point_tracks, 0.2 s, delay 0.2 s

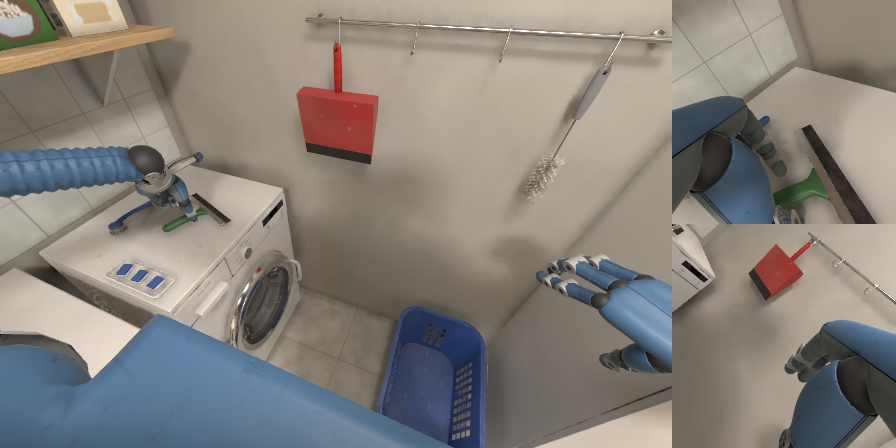R 493 187 552, 15 23 96, -43 -86 27, 154, tips 26 -17 196, 37 167 198, 7 168 200, -22 168 194. L -522 -49 950, 10 65 75, 73 46 -50, 33, tips 26 -34 198, 27 -116 200, 11 -70 120, -18 -65 106. Camera 657, 0 -73 -68
0: (632.1, 322.6, 0.436)
1: (608.8, 357.8, 0.529)
2: (550.9, 276.1, 0.575)
3: (0.026, -0.017, 0.196)
4: (0.037, 0.167, 0.198)
5: (0.007, 0.168, 0.200)
6: (-0.022, 0.168, 0.194)
10: (165.9, 182.6, 0.860)
11: (188.8, 212.3, 0.937)
12: (181.8, 205.6, 0.963)
13: (0.026, -0.034, 0.198)
14: (0.027, -0.116, 0.200)
15: (0.011, -0.070, 0.120)
16: (-0.018, -0.065, 0.106)

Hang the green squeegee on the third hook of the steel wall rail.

0: (632.0, 322.5, 0.436)
1: (608.7, 357.8, 0.529)
2: (550.9, 276.0, 0.575)
4: (0.037, 0.167, 0.199)
10: (167.6, 188.3, 0.873)
11: (190.0, 217.1, 0.950)
12: (183.0, 210.4, 0.977)
13: (0.026, -0.034, 0.197)
14: (0.026, -0.116, 0.200)
